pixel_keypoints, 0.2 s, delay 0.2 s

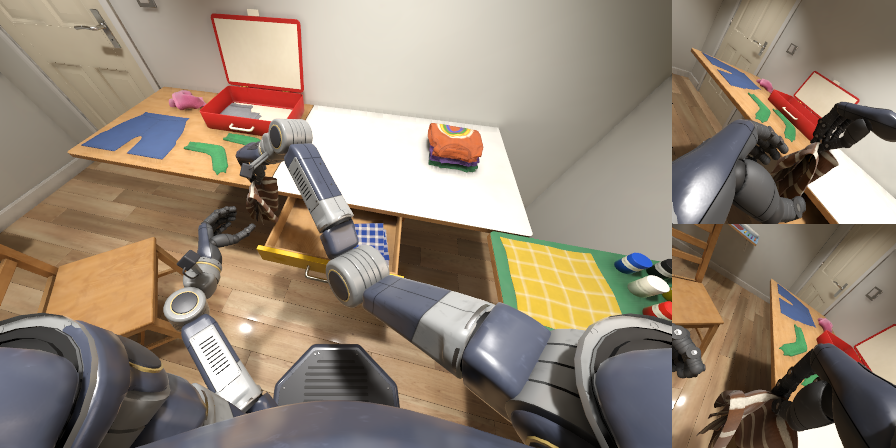R -230 -127 635, -18 48 86, -83 -54 13, 0, tips 14 37 124, 22 50 126, 8 53 126, -13 47 122, -27 49 109. L -247 -12 581, 57 -48 66, 78 57 -25, 57, tips 15 -11 124, 21 -83 125, 4 -83 125, -13 -83 122, -28 -85 109. Base. Head 0 54. Camera 1351, 0 -58 -81

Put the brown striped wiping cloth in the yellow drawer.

R412383500421434500416429501t506538479i497478488m497488493r500500500l500500500 L368530512419493506394476510t500500500i500500500m500500500r500500500l500501500 B500500500 E501500
